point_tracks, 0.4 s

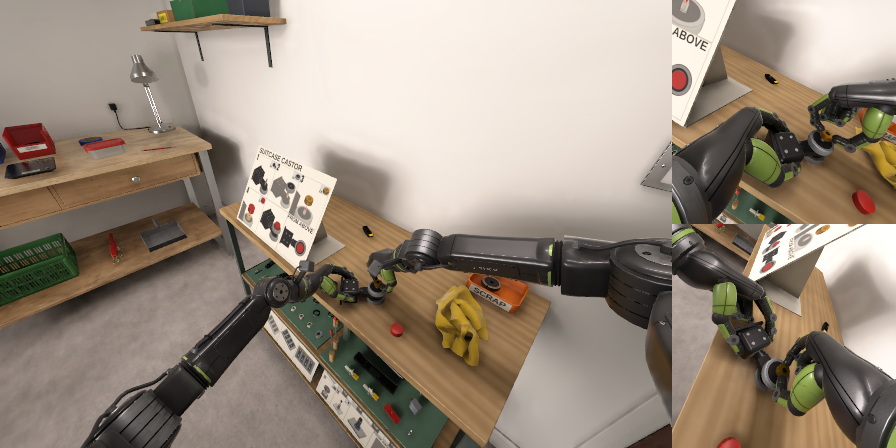R 113 161 695, -1 83 56, -43 -51 74, 7, tips 17 32 106, 18 62 108, 7 45 63, -10 42 56, -22 42 51. L 38 176 709, 83 50 27, -9 58 -81, 45, tips 19 -17 124, 25 -78 125, 8 -77 125, -10 -43 56, -22 -41 51. Base. Camera 574, 0 -83 -56
0: (383.1, 248.8, 0.628)
1: (380.7, 287.3, 0.685)
2: (375.2, 280.4, 0.705)
3: (0.017, 0.032, 0.106)
4: (0.018, 0.062, 0.108)
5: (0.007, 0.045, 0.063)
6: (-0.010, 0.042, 0.056)
7: (-0.022, 0.042, 0.051)
10: (311.3, 268.4, 0.677)
11: (348.5, 298.2, 0.683)
12: (349.6, 279.3, 0.735)
13: (0.019, -0.017, 0.124)
14: (0.025, -0.078, 0.125)
15: (0.008, -0.077, 0.125)
16: (-0.010, -0.043, 0.056)
17: (-0.022, -0.041, 0.051)
base: (0.000, 0.000, 0.000)

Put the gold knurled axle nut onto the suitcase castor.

0: (382.9, 249.7, 0.630)
1: (379.9, 287.2, 0.690)
2: (375.7, 282.0, 0.705)
3: (0.018, 0.038, 0.103)
4: (0.019, 0.055, 0.105)
6: (-0.011, 0.043, 0.056)
10: (311.9, 272.8, 0.684)
11: (348.4, 300.6, 0.696)
12: (349.2, 286.2, 0.737)
13: (0.022, -0.070, 0.099)
14: (0.021, -0.047, 0.116)
15: (0.005, -0.049, 0.114)
17: (-0.021, -0.041, 0.051)
